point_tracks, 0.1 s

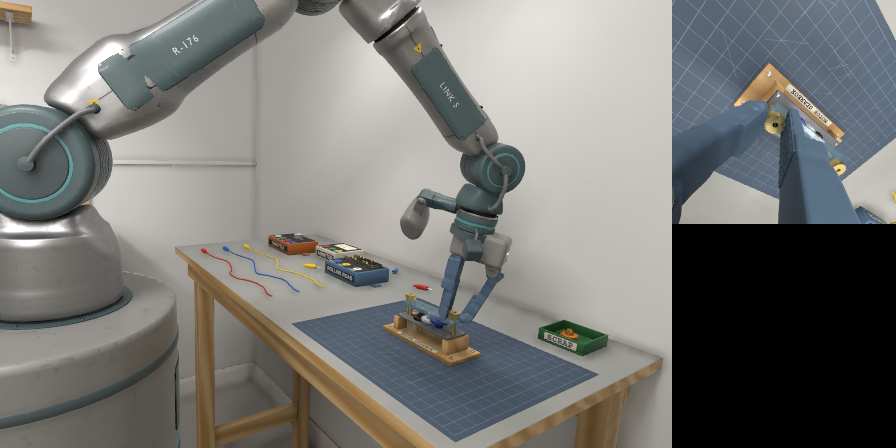R 190 146 771, -19 95 26, -84 -30 45, 17. Base. Camera 344, 4 -98 -17
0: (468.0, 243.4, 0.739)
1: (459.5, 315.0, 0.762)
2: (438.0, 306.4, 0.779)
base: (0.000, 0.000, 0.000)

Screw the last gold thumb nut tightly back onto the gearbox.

0: (466.6, 243.7, 0.734)
1: (454.5, 312.8, 0.765)
2: (446.8, 306.8, 0.781)
